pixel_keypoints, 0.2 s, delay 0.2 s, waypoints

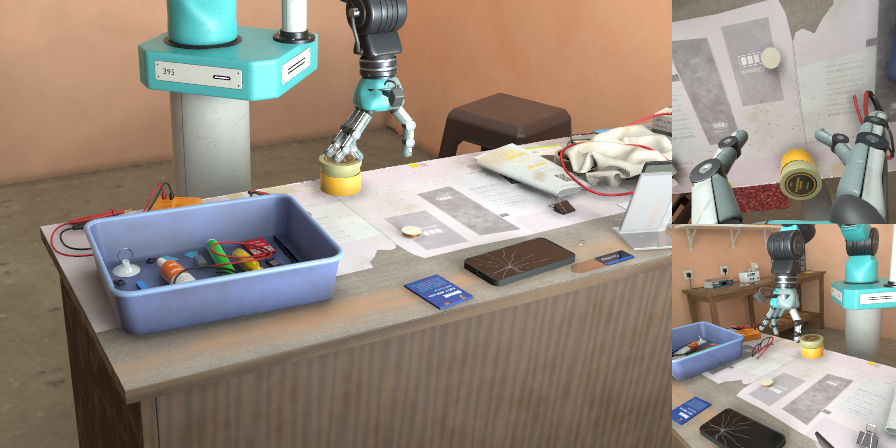R 72 -117 1562, 4 95 32, -93 15 -32, 69, tips 0 -46 122, 19 82 112, 0 38 119, -19 83 112. Camera 1392, 2 -91 -41

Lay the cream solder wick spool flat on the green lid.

R565344482586449481551462476t500513487i500503497m500491491r500503497
